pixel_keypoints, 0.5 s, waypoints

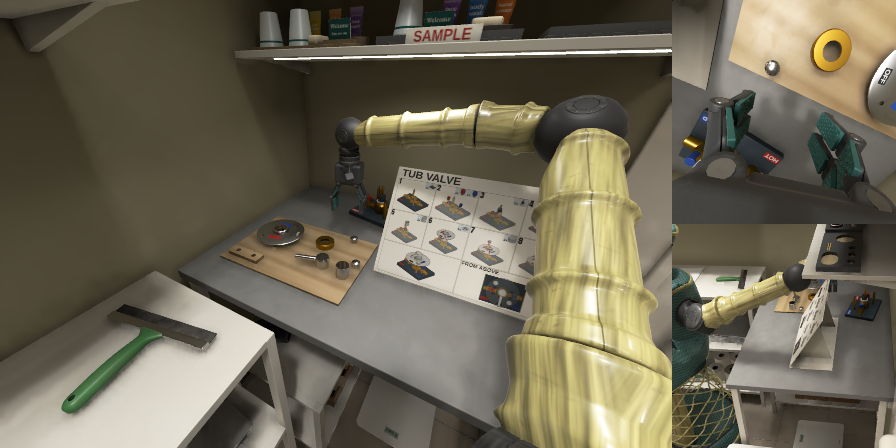R 42 -59 846, 1 86 52, -94 -17 29, 80. Base. Head -30 31. Camera 494, 0 -86 -52

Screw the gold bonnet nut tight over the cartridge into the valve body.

R486463451503511483473517426 B500500500
